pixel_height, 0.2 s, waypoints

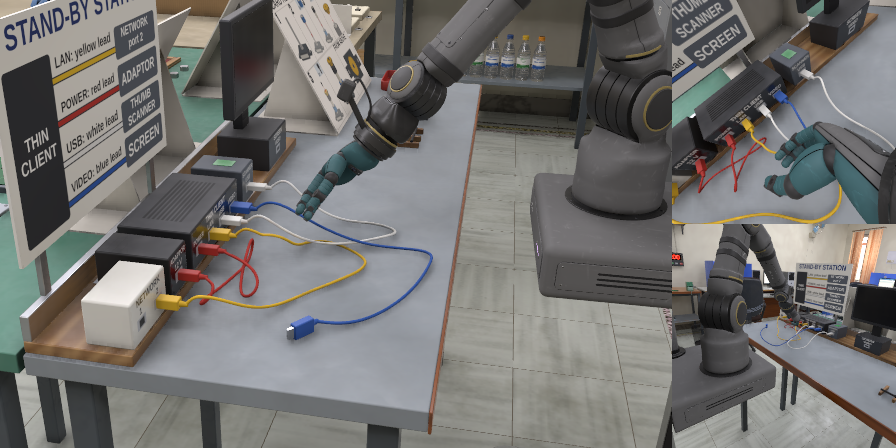R -30 461 1030, -53 51 -68, -34 60 72, 22, tips 13 22 105, 18 57 106, 4 56 105. Base. Camera 552, 1 43 90, 100 -2 0

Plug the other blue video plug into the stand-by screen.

R316224088523491510501t500500500i500500500
